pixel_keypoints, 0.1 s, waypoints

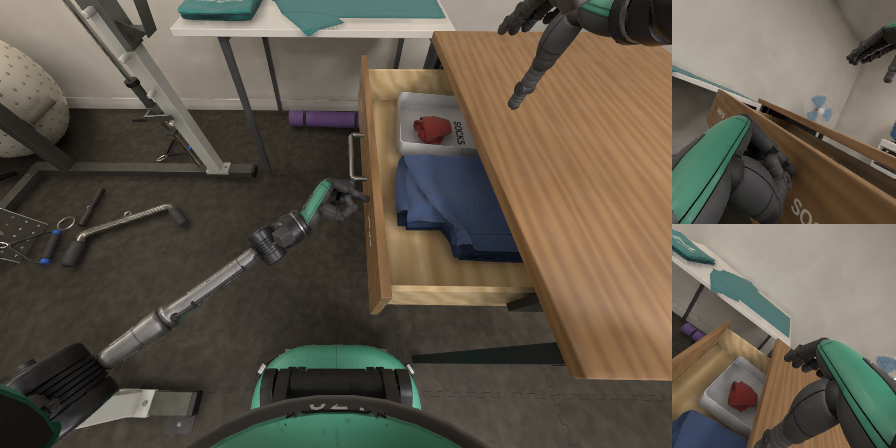R 252 -230 334, 0 10 99, -1 -99 10, 96, tips 15 -10 124, 21 104 125, 4 104 125, -12 105 122, -27 100 105. L 59 -54 506, 97 4 25, -3 100 -5, 0, tips 21 -44 81, 18 -46 124, 6 -44 74, -10 -40 66, -22 -39 60. Base. Head 0 46. Camera 1183, 0 -51 -86

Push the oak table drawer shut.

R773121504679314503672203502t500500500i500500500m500501500r500499500l499503498 L499456495552469497552455497t500500500i499493502m500501500r500500500l500500500 B500500500 E500495
